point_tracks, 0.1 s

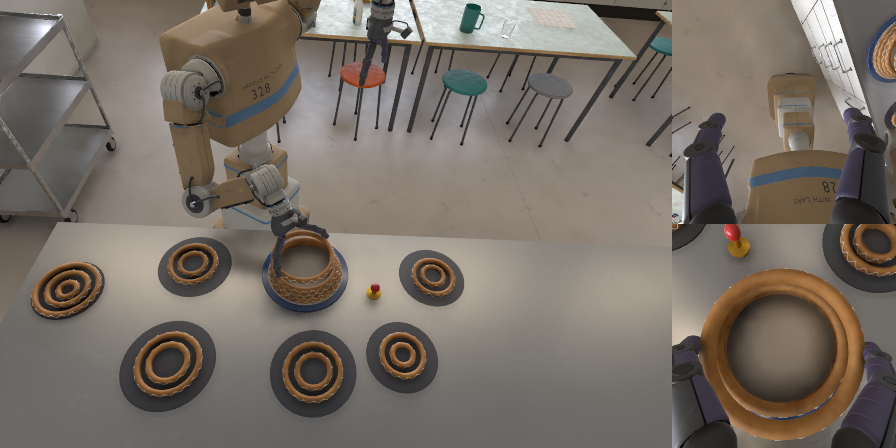R -89 89 1090, 36 84 42, -67 54 -50, 126, tips 0 -91 135, 0 89 136. L 107 -437 1122, -7 64 77, -47 66 -59, 126, tips 0 75 146, 0 -74 147. Base. Camera 994, 8 -63 -77
0: (284.6, 218.7, 1.040)
1: (321.1, 240.5, 1.127)
2: (283.0, 271.5, 1.054)
3: (0.000, -0.091, 0.135)
4: (0.000, 0.089, 0.136)
10: (379.2, 24.7, 1.030)
11: (361.6, 79.6, 1.079)
12: (383.2, 57.5, 1.165)
13: (0.000, 0.075, 0.146)
14: (0.000, -0.074, 0.147)
base: (0.000, 0.000, 0.000)

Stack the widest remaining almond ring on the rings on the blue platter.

0: (285.4, 218.8, 1.041)
1: (321.6, 240.6, 1.127)
2: (283.6, 271.6, 1.054)
3: (0.000, -0.080, 0.141)
4: (0.000, 0.071, 0.145)
10: (380.1, 25.1, 1.031)
11: (362.3, 79.9, 1.080)
12: (383.8, 57.9, 1.166)
